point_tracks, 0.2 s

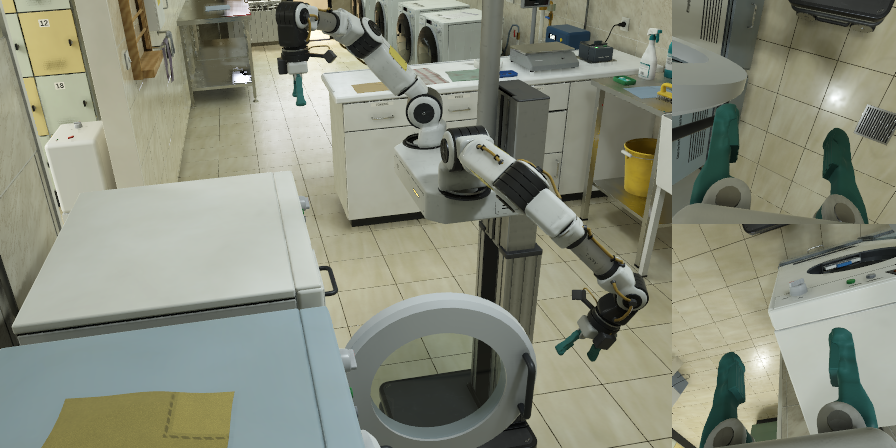R -92 -316 1572, 6 89 45, 16 44 -89, 72. L 538 285 1414, -36 76 55, 93 22 30, 72. Camera 1798, -5 -89 -45
0: (293.9, 46.5, 1.518)
1: (296.1, 90.9, 1.613)
2: (300.0, 100.5, 1.532)
10: (607.8, 314.4, 1.349)
11: (592.6, 354.0, 1.428)
12: (559.0, 347.4, 1.401)

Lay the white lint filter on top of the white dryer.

0: (294.1, 46.4, 1.518)
1: (296.2, 90.9, 1.613)
2: (300.2, 100.5, 1.531)
10: (588.0, 310.0, 1.416)
11: (576.9, 354.0, 1.480)
12: (543.2, 344.5, 1.459)
